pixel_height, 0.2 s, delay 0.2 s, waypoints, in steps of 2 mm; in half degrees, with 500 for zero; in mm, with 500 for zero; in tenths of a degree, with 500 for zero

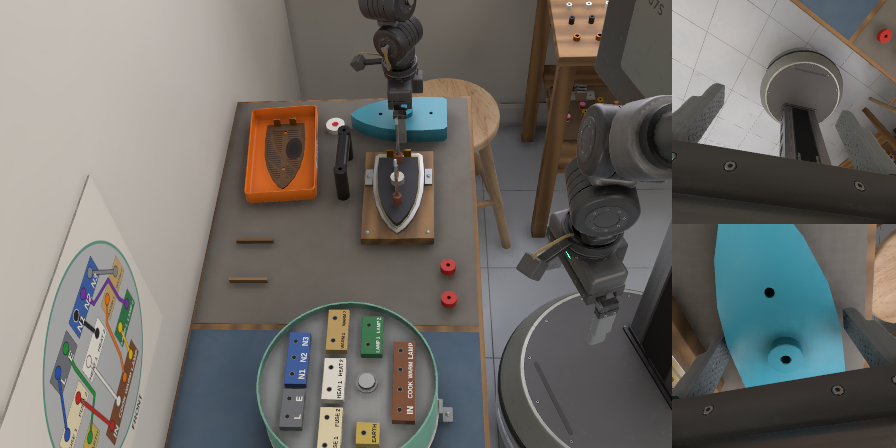R 27 1143 1182, 0 100 0, 7 0 100, 110. L 225 878 554, 0 100 0, -27 0 96, 110. Base. Camera 1930, -8 78 62, 100 10 0

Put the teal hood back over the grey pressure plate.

R401116393500500500474 L574296526 B500500500
